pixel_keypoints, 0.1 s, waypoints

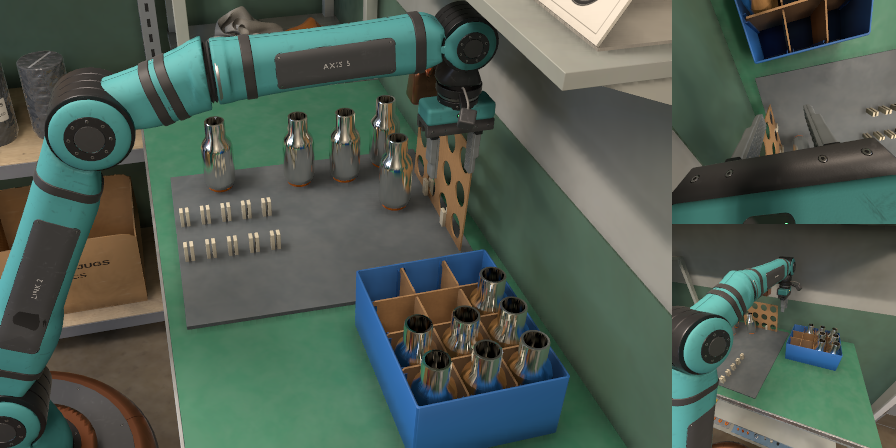R 187 -93 1304, 0 81 58, -97 15 -21, 54. Base. Camera 937, 0 -81 -59

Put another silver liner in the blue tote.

R595285565609376562570384563 B500500500
